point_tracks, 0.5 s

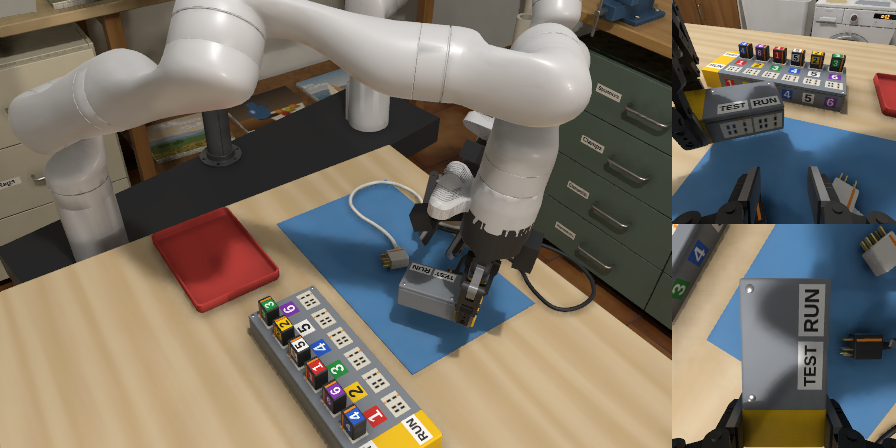R 170 90 779, -8 74 67, 40 -59 70, 49. L 152 17 874, -56 81 -17, -76 -43 48, 37. Camera 653, 0 -76 -65
0: (494.6, 224.7, 0.699)
1: (463.5, 314.5, 0.755)
2: (477.3, 277.2, 0.804)
10: (487.9, 166.9, 0.894)
11: (426.2, 226.0, 0.888)
12: (460.6, 244.0, 0.860)

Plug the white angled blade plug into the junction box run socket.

0: (448.9, 218.0, 0.662)
1: (414.1, 304.7, 0.728)
2: (444.0, 278.1, 0.761)
10: (489.3, 182.2, 0.891)
11: (409.7, 216.6, 0.911)
12: (429.2, 240.9, 0.872)
